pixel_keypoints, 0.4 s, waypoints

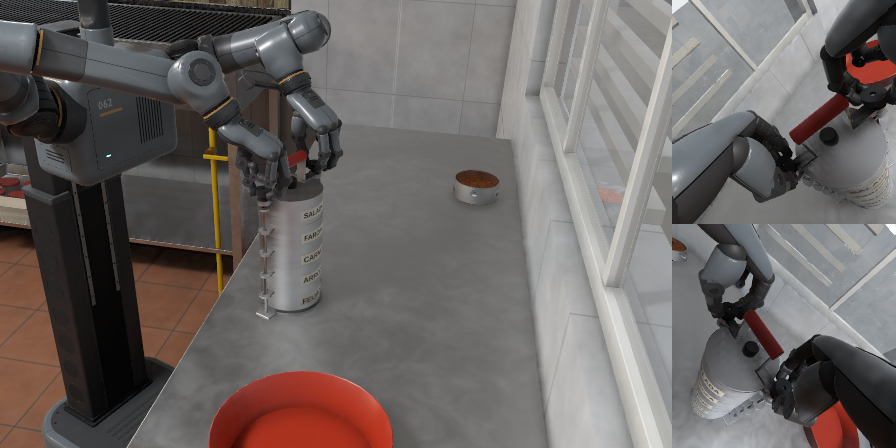R -127 -61 1149, -4 88 48, 98 12 -14, 18, tips 15 30 123, 25 66 124, 6 64 124, -13 40 62. L -43 -116 1257, -3 88 48, -80 -31 52, 19, tips 17 -29 123, 25 -64 124, 6 -66 124, -13 -41 60. Base. Camera 764, 3 -88 -47

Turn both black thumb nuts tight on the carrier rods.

R427348500425443504431450494t505517495i499493498m500494498r500500496 L478316500475404499479411500t502486496i499508498m500506498r500499497 B500500500
